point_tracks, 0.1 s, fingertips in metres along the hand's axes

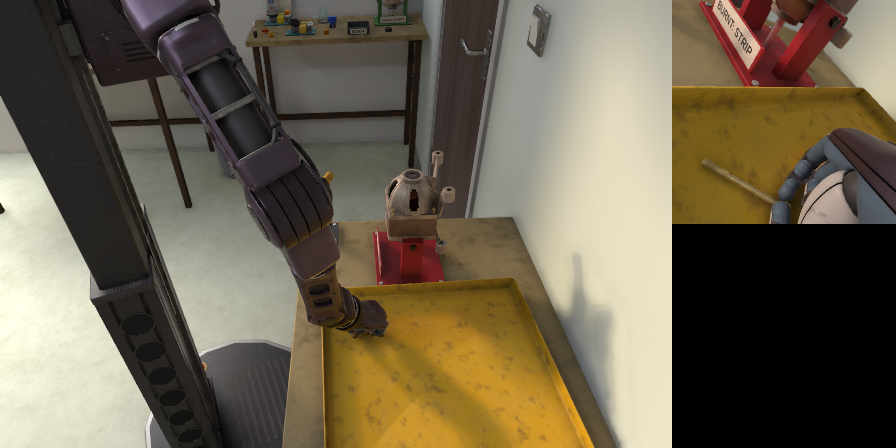R 56 216 950, 0 73 68, 85 -36 39, 0, tips 15 33 90, 15 48 91, 6 38 55, -8 35 50, -18 34 45. Base. Camera 767, -4 -78 -62
0: (366.1, 293.4, 0.867)
1: (359.0, 333.5, 0.946)
2: (367.3, 329.1, 0.953)
3 thumb: (0.015, 0.033, 0.090)
4 index: (0.015, 0.048, 0.091)
5 middle: (0.006, 0.038, 0.055)
6 ring: (-0.008, 0.035, 0.050)
7 little: (-0.018, 0.034, 0.045)
base: (0.000, 0.000, 0.000)

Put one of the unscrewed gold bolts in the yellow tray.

0: (366.2, 293.5, 0.868)
1: (358.3, 333.9, 0.945)
2: (368.0, 328.8, 0.954)
3 thumb: (0.015, 0.028, 0.090)
4 index: (0.014, 0.052, 0.091)
